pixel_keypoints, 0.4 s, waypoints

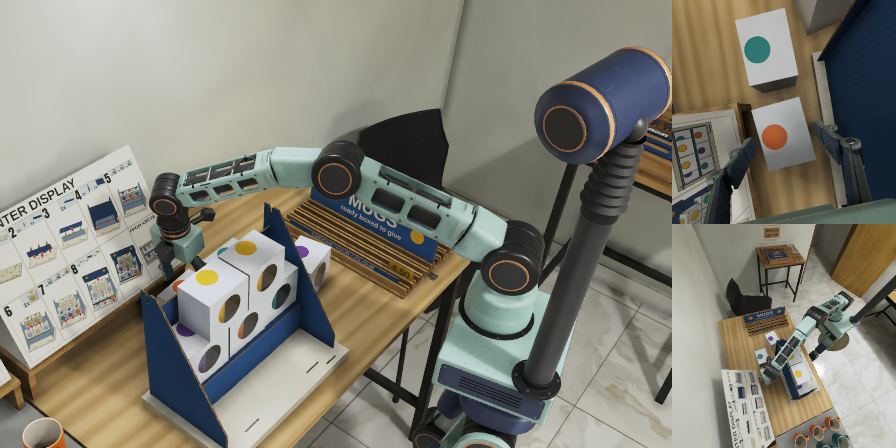R -330 131 1818, 0 67 74, 85 40 -36, 97. Base. Camera 1388, 9 -76 -64

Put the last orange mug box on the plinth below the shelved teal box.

R345550512331585511372618511
